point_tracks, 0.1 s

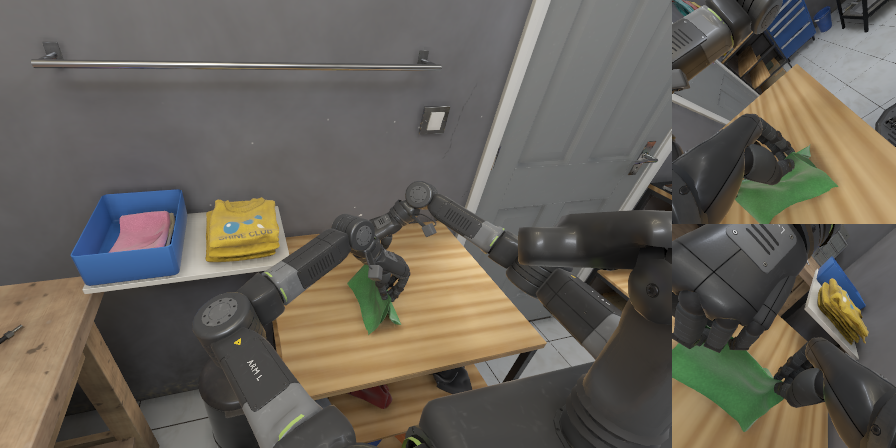R 98 94 957, -10 76 64, -97 7 -24, 0, tips 14 38 125, 21 51 126, 3 49 125, -13 47 122, -28 49 109. L 130 174 849, -5 81 58, -97 10 -22, 0, tips 15 -37 124, 23 -52 126, 5 -51 125, -12 -47 122, -28 -49 109. Base. Camera 731, 6 -81 -58
0: (378.3, 224.1, 0.880)
1: (373.8, 256.8, 0.959)
2: (367.0, 257.5, 0.955)
3: (0.014, 0.038, 0.125)
4: (0.021, 0.051, 0.126)
5: (0.003, 0.049, 0.125)
6: (-0.013, 0.047, 0.122)
7: (-0.028, 0.049, 0.109)
10: (395.5, 256.8, 0.780)
11: (384.3, 294.4, 0.847)
12: (391.9, 293.3, 0.851)
13: (0.015, -0.037, 0.124)
14: (0.023, -0.052, 0.126)
15: (0.005, -0.051, 0.125)
16: (-0.012, -0.047, 0.122)
17: (-0.028, -0.049, 0.109)
base: (0.000, 0.000, 0.000)

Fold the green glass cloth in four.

0: (376.0, 217.4, 0.865)
1: (371.6, 251.2, 0.944)
2: (364.7, 251.8, 0.939)
3: (0.019, 0.068, 0.110)
4: (0.019, 0.034, 0.118)
5: (0.004, 0.042, 0.121)
10: (393.2, 250.1, 0.765)
11: (382.0, 289.1, 0.832)
12: (389.8, 287.9, 0.837)
13: (0.019, -0.067, 0.110)
14: (0.019, -0.034, 0.118)
15: (0.005, -0.043, 0.121)
16: (-0.012, -0.046, 0.122)
